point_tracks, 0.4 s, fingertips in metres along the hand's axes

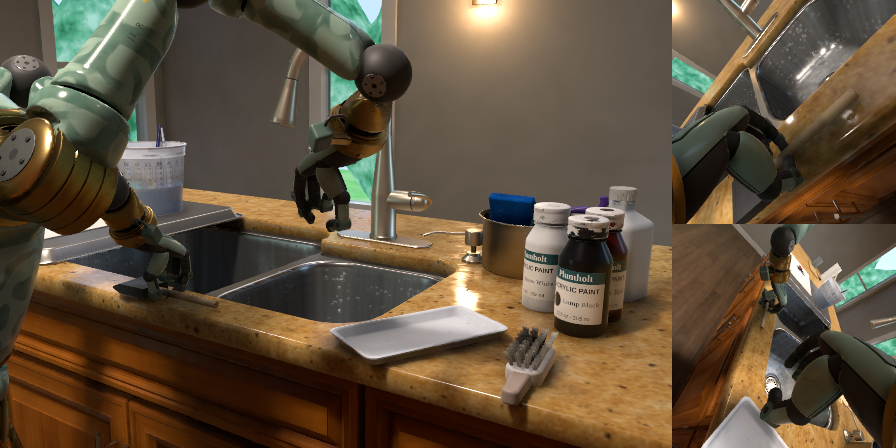R -16 6 741, 3 96 29, -59 -21 78, 18, tips 14 18 90, 14 61 91, 5 37 62. L -246 110 964, -2 98 21, -48 18 -86, 2, tips 15 -27 90, 16 -46 92, 5 -37 55. Camera 313, 0 -98 -21
0: (316.4, 122.8, 0.707)
1: (330.5, 231.6, 0.727)
2: (311.6, 224.3, 0.756)
3 thumb: (0.014, 0.018, 0.090)
4 index: (0.014, 0.061, 0.091)
5 middle: (0.005, 0.037, 0.062)
10: (166.4, 217.9, 0.939)
11: (164.1, 299.0, 0.955)
12: (174.3, 294.9, 0.973)
13 thumb: (0.015, -0.027, 0.090)
14 index: (0.016, -0.046, 0.092)
15 middle: (0.005, -0.037, 0.055)

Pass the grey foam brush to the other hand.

0: (297.7, 133.5, 0.727)
1: (315.1, 237.5, 0.753)
2: (290.2, 231.8, 0.775)
3 thumb: (0.014, 0.018, 0.091)
10: (181.8, 202.1, 0.923)
11: (178.6, 284.3, 0.941)
12: (189.6, 281.2, 0.957)
13 thumb: (0.016, -0.032, 0.088)
14 index: (0.017, -0.042, 0.089)
15 middle: (0.005, -0.038, 0.053)
